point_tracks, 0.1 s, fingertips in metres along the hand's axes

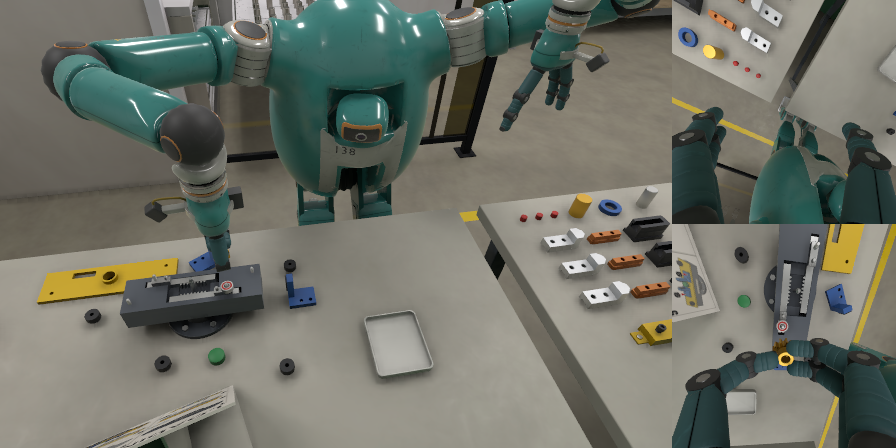R -184 46 679, -7 65 76, -32 -73 60, 7, tips 0 -13 129, 12 10 130, -12 10 130. L 362 -208 782, -2 72 70, -81 40 -43, 126, tips 0 75 145, 12 -74 147, -12 -74 147. Base. Camera 1548, 2 -71 -70
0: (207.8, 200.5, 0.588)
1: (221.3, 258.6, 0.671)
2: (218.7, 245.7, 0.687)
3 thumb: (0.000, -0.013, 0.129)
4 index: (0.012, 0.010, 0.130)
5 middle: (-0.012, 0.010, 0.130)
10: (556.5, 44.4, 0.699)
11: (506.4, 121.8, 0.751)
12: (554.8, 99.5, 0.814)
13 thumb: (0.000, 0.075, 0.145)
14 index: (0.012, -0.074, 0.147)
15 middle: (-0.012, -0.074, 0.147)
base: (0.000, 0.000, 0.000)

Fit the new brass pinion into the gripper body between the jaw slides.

0: (175.4, 202.1, 0.601)
1: (192.1, 256.6, 0.687)
2: (191.8, 246.8, 0.699)
3 thumb: (0.000, -0.011, 0.128)
4 index: (0.012, 0.009, 0.129)
5 middle: (-0.012, 0.008, 0.130)
10: (556.3, 44.2, 0.699)
11: (506.3, 121.7, 0.751)
12: (554.7, 99.2, 0.814)
